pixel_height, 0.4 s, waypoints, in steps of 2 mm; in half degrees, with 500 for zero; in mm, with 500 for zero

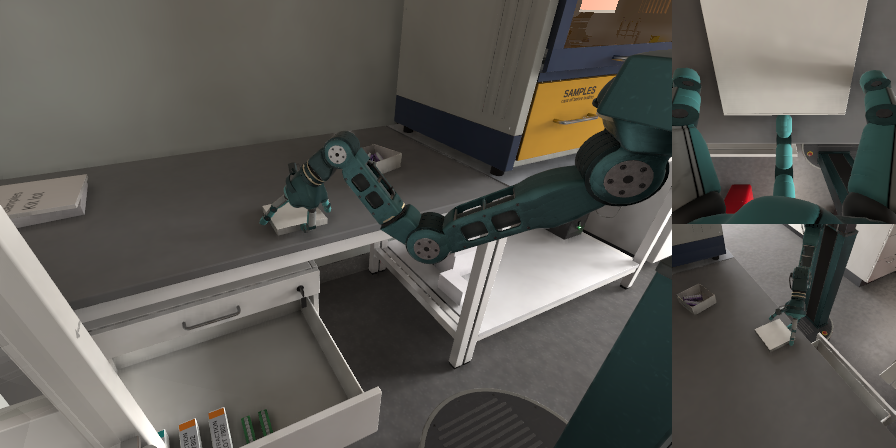R -77 477 766, -9 98 18, 99 10 -8, 117, tips 0 -102 144, 83 48 147, 2 -1 144. Camera 1338, 0 52 85, 100 0 0

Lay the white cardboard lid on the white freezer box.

R303227430500500500491t500510505i495497502m501499498
